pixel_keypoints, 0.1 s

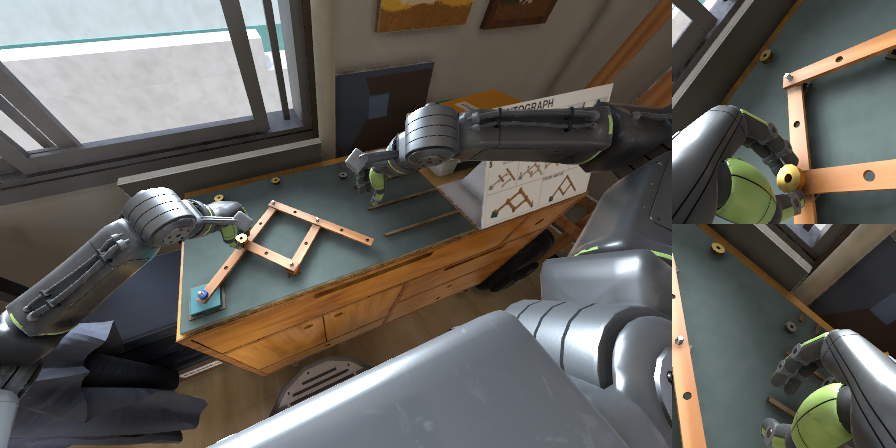R 78 -69 517, 0 63 78, -36 -73 59, 30, tips 15 24 124, 24 69 126, 6 69 125, -10 41 66, -21 39 59. L -226 33 532, -1 63 77, -4 77 -63, 19, tips 15 -29 124, 23 -64 125, 6 -63 125, -10 -43 56, -22 -41 51. Base. Head -21 51. Camera 494, 0 -63 -78

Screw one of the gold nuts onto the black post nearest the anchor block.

R540385499536464504529445496t500499500i500500500m500500500r500500500l500500500 L384467501401526512408515491t501486496i499508498m500507497r500500500l501500501 B500500500 E501500
